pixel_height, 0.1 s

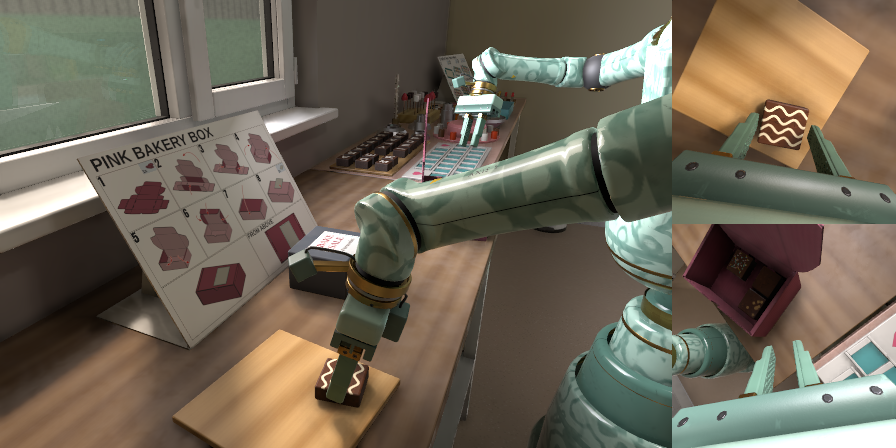R 352 279 1199, -26 89 -38, -62 15 77, 24. L 11 385 445, -25 97 7, 26 0 96, 64. Base. Camera 425, 0 39 92, 100 0 0

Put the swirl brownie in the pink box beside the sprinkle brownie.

R468141145 L344375029500500500497 B500500500
